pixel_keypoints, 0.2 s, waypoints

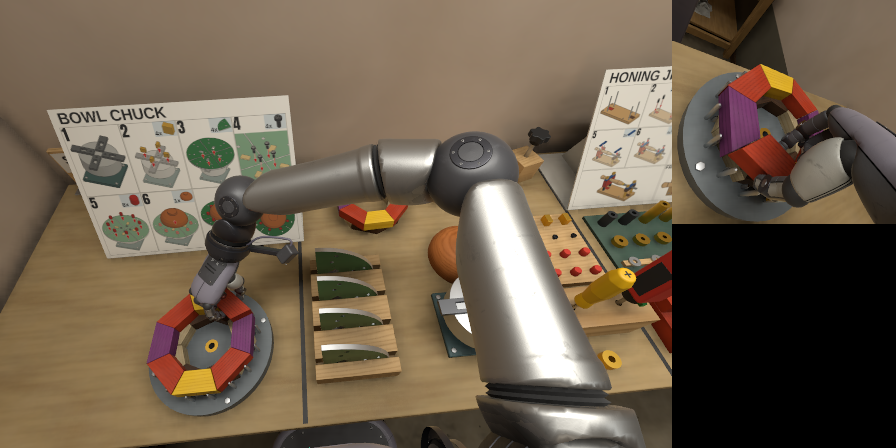R -181 138 537, 1 58 81, -64 63 -44, 17, tips 13 18 104, 13 56 105, 5 37 53, -9 36 47. Base. Head -6 54. Camera 1451, 0 -58 -81

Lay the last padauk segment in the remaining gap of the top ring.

R370578518399617508389631521t502519495i502482494m500500500r500500500 B500500500 E500500
